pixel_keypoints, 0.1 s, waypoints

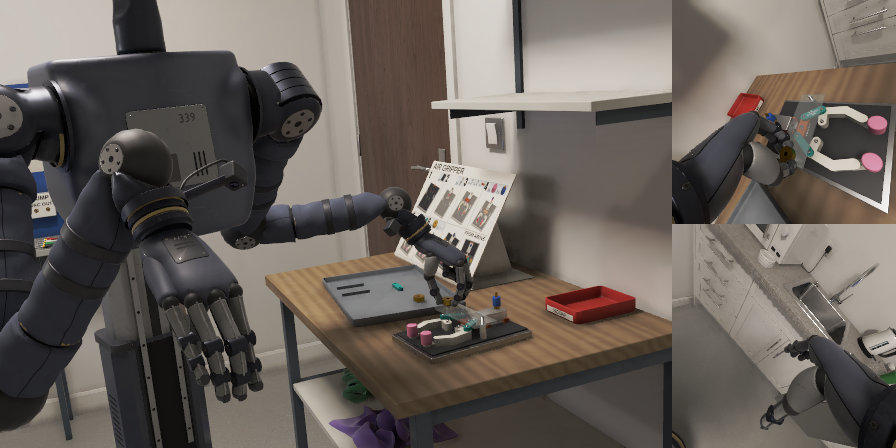R -115 137 676, 9 97 20, 60 11 -79, 96, tips 15 -12 123, 21 106 124, 4 106 125, -13 107 122, -28 104 102. L 230 152 1406, 8 98 20, -94 1 33, 16, tips 16 -30 124, 25 -60 125, 6 -61 125, -10 -42 56, -22 -42 51. Base. Camera 524, -9 -97 -20

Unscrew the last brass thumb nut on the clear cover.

R369530500 L607523501606609498616608505t499483495i498511497m500509496r500500500l501501501 B500500500
